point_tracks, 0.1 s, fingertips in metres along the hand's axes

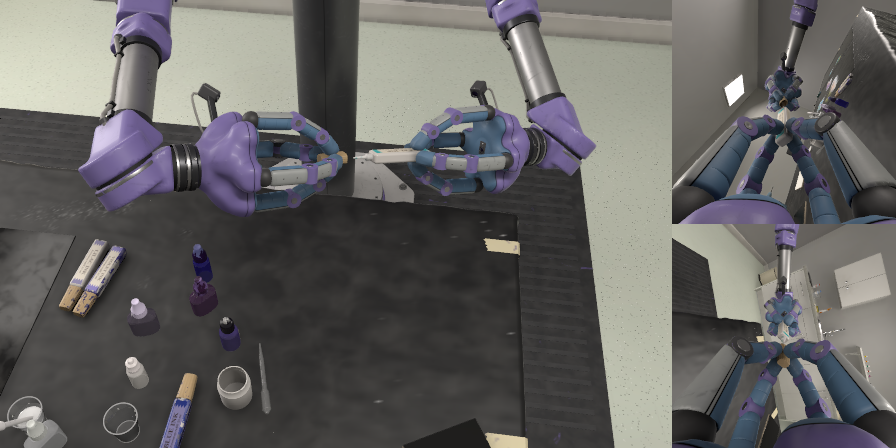R -14 -89 944, 91 -9 41, 41 37 -83, 13, tips 0 -17 178, 13 0 178, 0 16 178, -13 0 178. L 123 -103 1007, -91 10 -41, -41 -37 83, 16, tips 0 17 178, 13 0 178, 0 -19 179, -15 0 178. Camera 894, 0 -63 -78
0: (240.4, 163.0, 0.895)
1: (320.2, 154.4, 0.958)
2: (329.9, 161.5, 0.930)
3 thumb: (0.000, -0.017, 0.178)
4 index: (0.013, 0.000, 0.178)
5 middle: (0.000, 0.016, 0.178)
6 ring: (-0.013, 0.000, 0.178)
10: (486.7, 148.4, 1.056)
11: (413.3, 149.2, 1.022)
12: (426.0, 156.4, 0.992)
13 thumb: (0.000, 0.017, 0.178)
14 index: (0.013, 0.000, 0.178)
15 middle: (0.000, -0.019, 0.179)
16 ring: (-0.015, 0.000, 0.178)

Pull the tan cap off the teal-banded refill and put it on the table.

0: (237.1, 163.6, 0.893)
1: (319.1, 156.3, 0.950)
2: (324.9, 160.6, 0.934)
3 thumb: (0.000, 0.004, 0.164)
4 index: (-0.016, -0.001, 0.155)
5 middle: (-0.001, -0.016, 0.156)
6 ring: (0.021, 0.000, 0.153)
10: (487.8, 148.5, 1.058)
11: (417.0, 150.7, 1.018)
12: (424.7, 155.0, 1.000)
13 thumb: (-0.001, -0.013, 0.157)
14 index: (-0.029, 0.000, 0.142)
15 middle: (-0.001, 0.027, 0.142)
16 ring: (0.028, 0.000, 0.142)
